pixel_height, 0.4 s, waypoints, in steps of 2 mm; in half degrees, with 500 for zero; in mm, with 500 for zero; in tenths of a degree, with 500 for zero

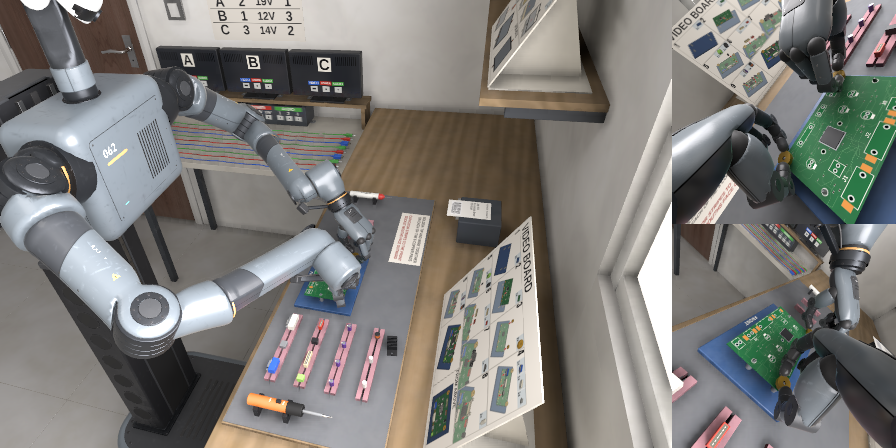R -40 810 769, 0 100 1, 13 -1 99, 5, tips 15 31 107, 25 59 109, 6 45 63, -14 43 57. L 1 810 907, 1 100 0, -74 1 67, 5, tips 16 -31 107, 25 -60 110, 6 -45 64, -14 -43 56. Base. Camera 1653, -4 61 79, 100 6 0

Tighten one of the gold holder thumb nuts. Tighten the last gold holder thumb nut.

R341296421499529500495t506520490i499482487m500500500r500499501 L356256420500547500495t505479489i498520485m500500500r500501500 B500500500
